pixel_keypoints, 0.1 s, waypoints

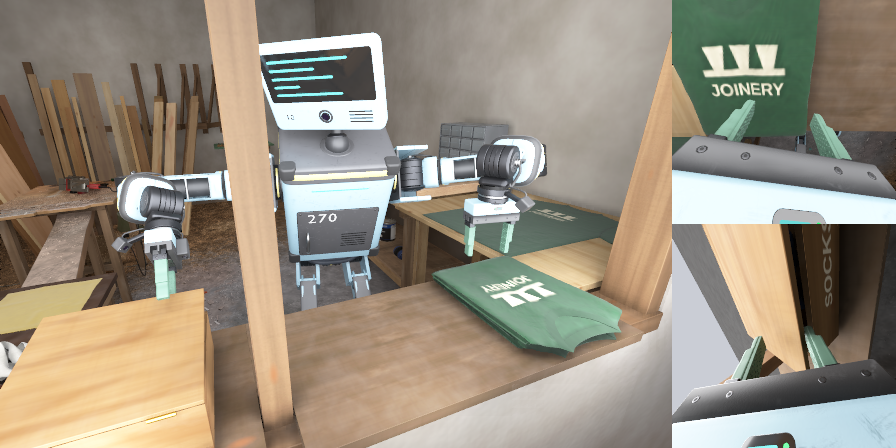R -323 140 630, 25 88 -40, -22 45 86, 54. L 360 58 787, 4 94 34, -99 8 -10, 78. Base. Camera 477, -3 -94 -34

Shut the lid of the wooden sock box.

R329529506329608515336620507 L655463500629538500668532500 B500500500
